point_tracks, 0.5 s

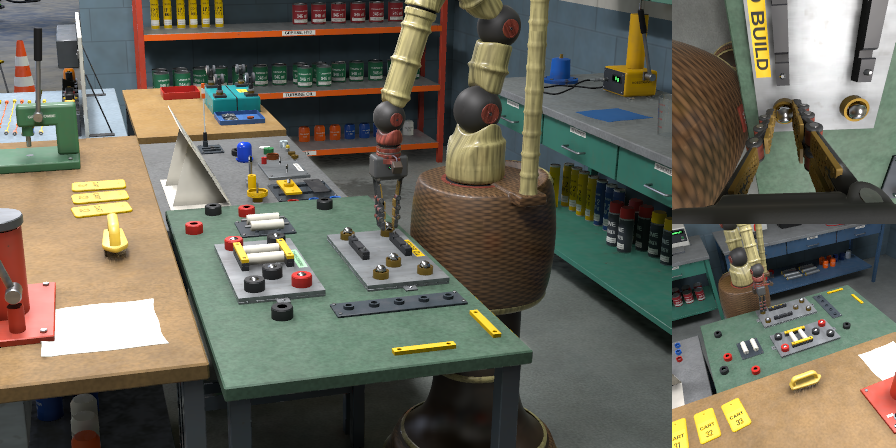R 137 -9 2573, 1 95 31, -97 9 -24, 24. Base. Camera 832, 0 -95 -31
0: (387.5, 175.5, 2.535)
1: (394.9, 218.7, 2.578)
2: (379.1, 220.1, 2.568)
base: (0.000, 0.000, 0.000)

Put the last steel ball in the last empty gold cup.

0: (387.0, 176.5, 2.537)
1: (396.5, 219.4, 2.581)
2: (376.7, 221.2, 2.568)
